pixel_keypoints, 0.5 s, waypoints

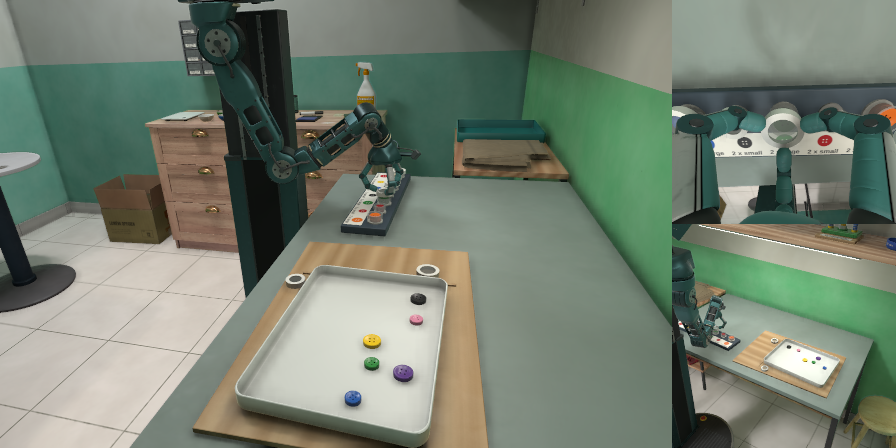R 145 -95 1296, 4 91 40, -75 30 -60, 43, tips 0 -31 137, 25 14 136, -25 15 136. Base. Camera 509, -4 -91 -41

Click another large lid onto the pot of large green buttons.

R547401504552455500541461507t500505498i491494495m510494494
